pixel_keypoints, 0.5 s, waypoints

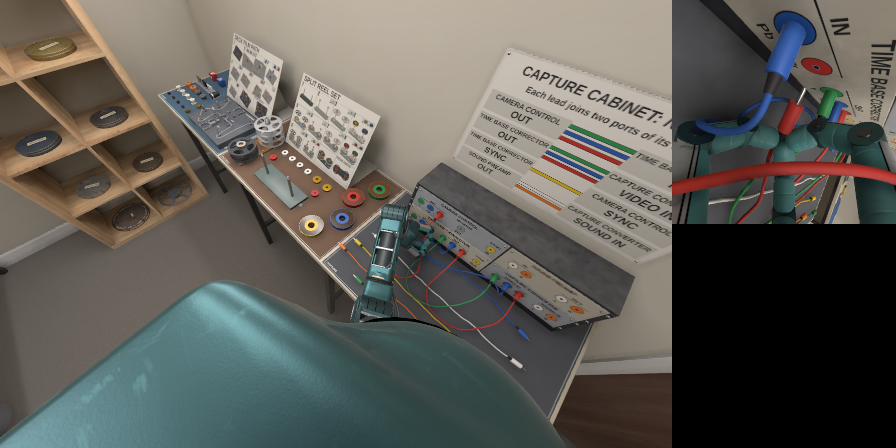R 300 77 804, 77 45 45, 45 12 -89, 2, tips 0 -14 137, 9 5 135, -3 2 137. Base. Camera 1614, 0 -55 -84

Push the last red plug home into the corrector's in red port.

R569503509590527503593528514t500505497i496498498m507496495 B500500500
